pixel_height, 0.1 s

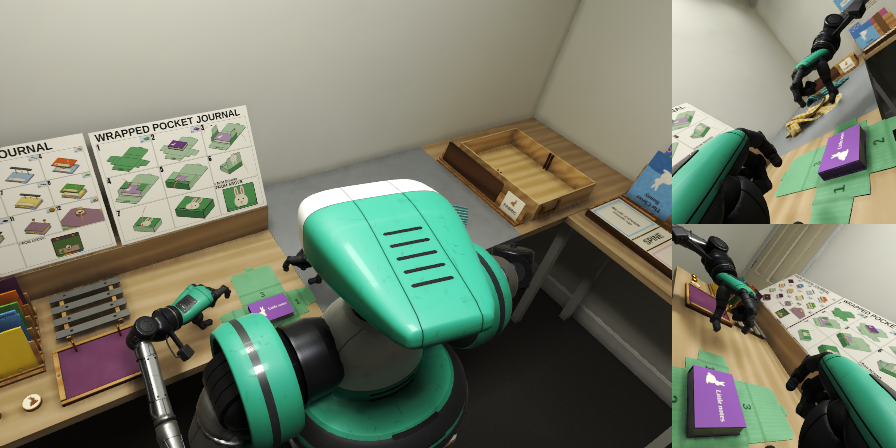R -6 975 862, -50 87 4, -86 -50 6, 41, tips 15 8 117, 15 86 118, 6 44 74, -10 41 66, -21 39 60. L -199 998 755, 34 81 47, -48 58 -66, 41, tips 15 -8 117, 15 -85 118, 6 -44 74, -10 -40 66, -22 -39 60. Base. Camera 1066, 7 67 74, 100 -10 0

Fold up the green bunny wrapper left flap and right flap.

R300273091498492506499t500500500i500500500m500500501l501500500 L219308061500500500501t499500500i500500500m500500500r499500500l501500499 B500500500
